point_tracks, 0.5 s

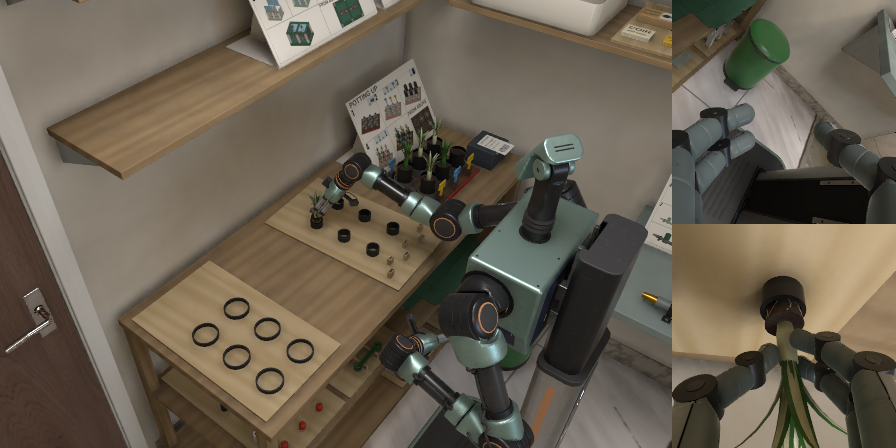R -59 -50 2041, -52 51 68, -30 64 -71, 6, tips 0 -11 145, 12 12 146, -12 12 146. L 286 312 1740, 58 -1 81, 77 -31 -56, 44, tips 0 31 145, 12 -30 147, -12 -30 147. Base. Camera 1409, 0 -74 -67
0: (336.1, 187.0, 1.959)
1: (317.9, 205.1, 2.050)
2: (315.3, 210.1, 2.032)
3: (0.000, -0.011, 0.145)
4: (0.012, 0.012, 0.146)
5: (-0.012, 0.012, 0.146)
10: (418.3, 343.9, 1.643)
11: (449.4, 334.1, 1.722)
12: (429.2, 338.9, 1.758)
13: (0.000, 0.031, 0.145)
14: (0.012, -0.030, 0.147)
15: (-0.012, -0.030, 0.147)
base: (0.000, 0.000, 0.000)

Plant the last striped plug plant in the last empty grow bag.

0: (337.6, 173.0, 1.928)
1: (318.8, 192.5, 2.017)
2: (316.8, 196.3, 2.003)
3: (0.000, -0.003, 0.142)
4: (0.012, 0.005, 0.144)
5: (-0.012, 0.006, 0.145)
10: (418.4, 343.8, 1.643)
11: (449.4, 334.1, 1.722)
12: (429.2, 338.9, 1.759)
13: (0.000, 0.031, 0.146)
14: (0.012, -0.031, 0.147)
15: (-0.012, -0.031, 0.147)
base: (0.000, 0.000, -0.001)
